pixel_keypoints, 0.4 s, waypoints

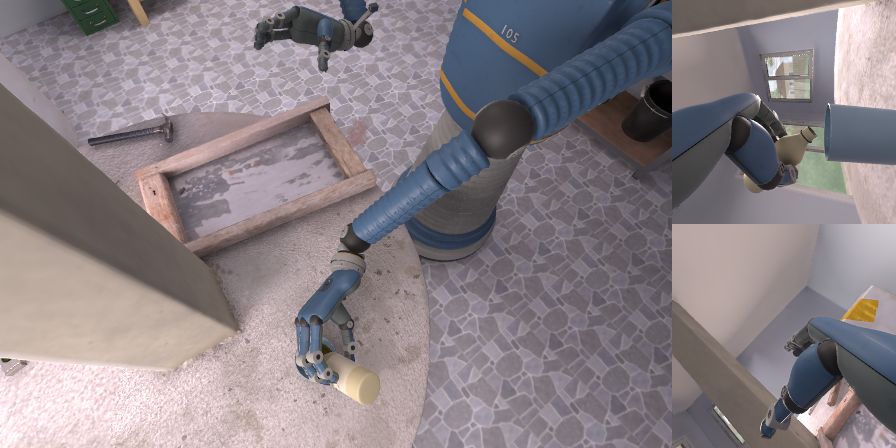R -115 -481 950, -29 78 -55, -88 -44 -16, 154, tips 26 -17 196, 37 167 199, 7 168 200, -22 168 194. L -4 332 816, 26 96 -8, 80 -17 58, 57, tips 28 -31 198, 37 -114 200, 7 -115 199, -22 -111 193. Camera 1100, -1 -42 -91

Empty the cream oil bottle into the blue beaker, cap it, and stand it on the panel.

R477228508489285519442246510t500519502i500480501m500480500r500479500 L491641489511706502492724506t501469493i500518496m500509497r500502500
